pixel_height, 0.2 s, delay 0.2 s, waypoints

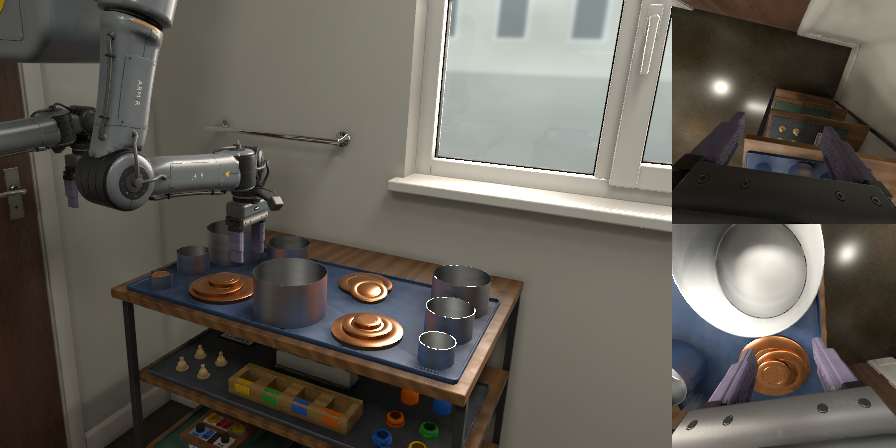R -188 437 1183, 0 100 0, -45 -1 -89, 69. L -642 387 1418, 0 100 0, 45 0 89, 94. Base. Camera 576, 1 29 96, 100 -3 0

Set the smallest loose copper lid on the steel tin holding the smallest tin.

R303262139500500501500 L089198189500500500500 B500500500
